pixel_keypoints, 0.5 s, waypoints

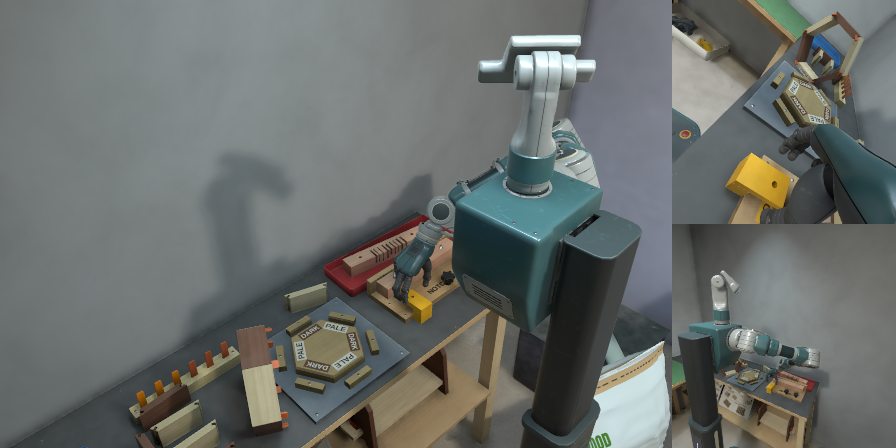R 204 172 1634, 5 81 58, -76 41 -50, 69, tips 15 5 124, 24 89 126, 6 89 126, -10 40 66, -21 39 60. Base. Camera 1186, -5 -81 -59

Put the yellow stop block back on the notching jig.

R578550505586592503567613507t500507500i500495500m500494500r500500500l501501499 B500501500
